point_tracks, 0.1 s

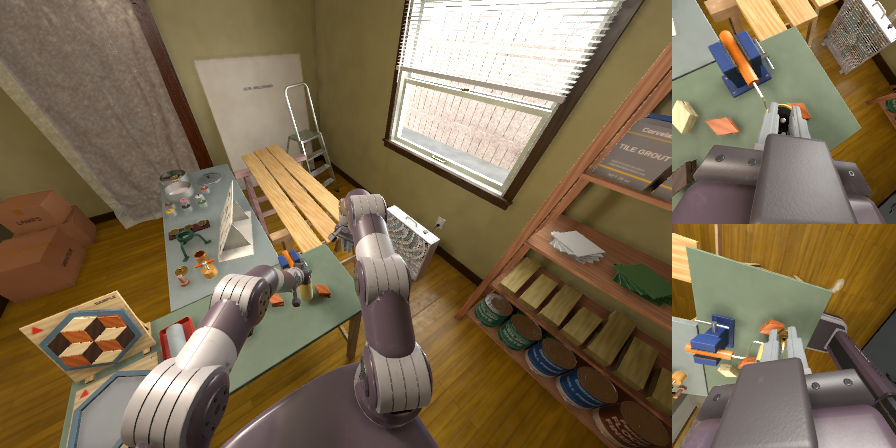R 46 102 952, 0 73 68, 85 36 -39, 13. L -133 202 920, 9 11 99, 99 9 -10, 18. Base. Camera 1810, 0 -74 -68
0: (346.8, 226.8, 0.870)
1: (342.4, 245.6, 0.959)
2: (349.1, 248.7, 0.946)
10: (294.7, 275.9, 0.801)
11: (307.2, 272.8, 0.918)
12: (298.1, 271.7, 0.921)
base: (0.000, 0.000, 0.000)

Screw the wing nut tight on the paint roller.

0: (346.8, 226.7, 0.871)
1: (343.6, 246.1, 0.957)
2: (347.8, 248.0, 0.949)
10: (294.9, 276.2, 0.804)
11: (305.2, 273.1, 0.921)
12: (300.4, 272.5, 0.924)
